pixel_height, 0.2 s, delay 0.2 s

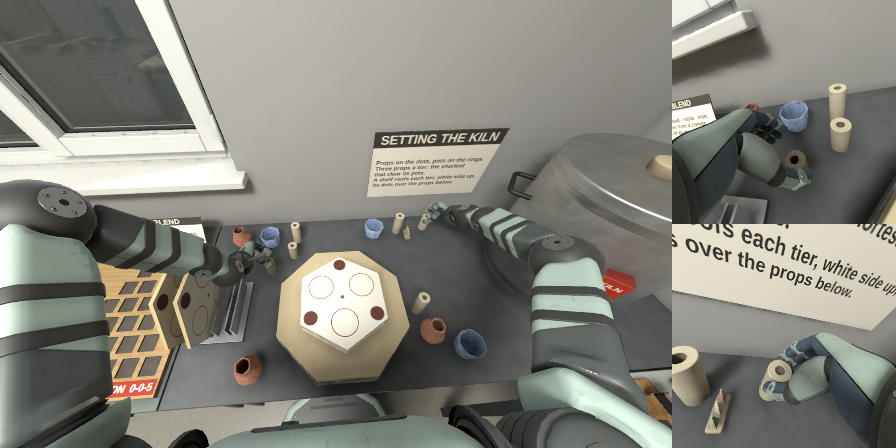R 342 626 577, -46 86 21, 42 0 91, 25, tips 13 20 104, 18 57 105, 4 59 105, -10 53 102. L -221 603 390, 41 87 28, 56 0 -83, 61, tips 12 -2 104, 18 -76 105, 3 -77 105, -10 -77 103. Base. Head -4 49. Camera 698, 0 75 66, 100 0 0

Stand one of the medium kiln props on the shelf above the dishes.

R425217136501461499485t501513497i499491498m500494499r500498500 L265255096500500500501t500500500i500500500m500501500r500500500 B500500500
